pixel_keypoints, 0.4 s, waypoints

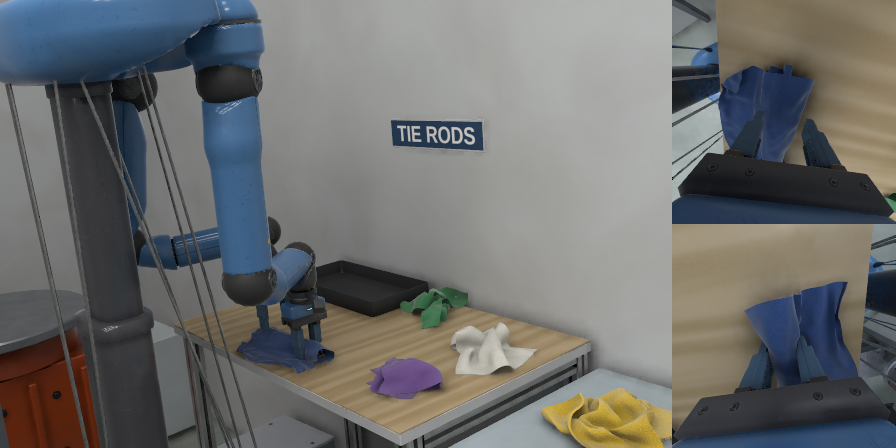R -65 294 1808, 9 97 21, -79 20 -58, 35. L -147 235 1903, 9 97 21, 79 -20 58, 54. Base. Camera 1544, -9 -97 -22

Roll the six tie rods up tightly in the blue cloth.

R466615500480683499463693501 L435580502454643502426657501 B500500500
